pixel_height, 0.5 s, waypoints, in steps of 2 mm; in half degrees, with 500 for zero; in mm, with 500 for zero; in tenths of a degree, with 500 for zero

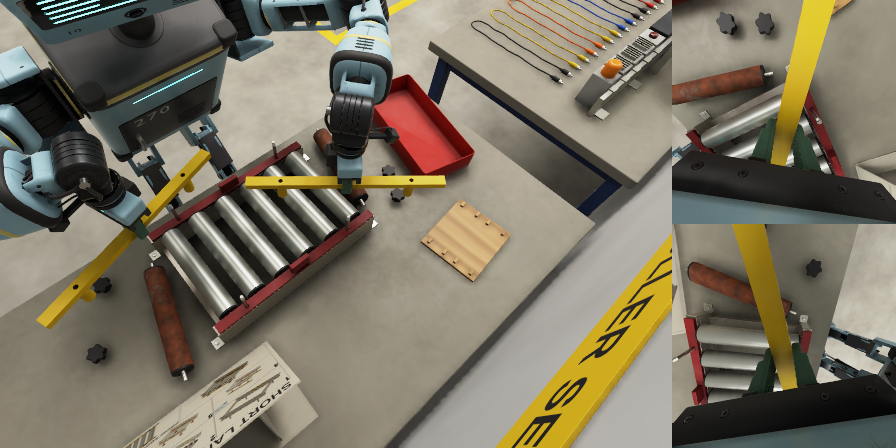R -373 702 374, -1 100 0, -87 -1 49, 23. L 45 729 512, 0 100 0, 2 0 -100, 23. Base. Camera 1716, 3 87 49, 100 -3 0

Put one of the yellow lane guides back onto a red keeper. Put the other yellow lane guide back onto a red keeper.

R189180508500535500490 L331220505499430500490 B500500500
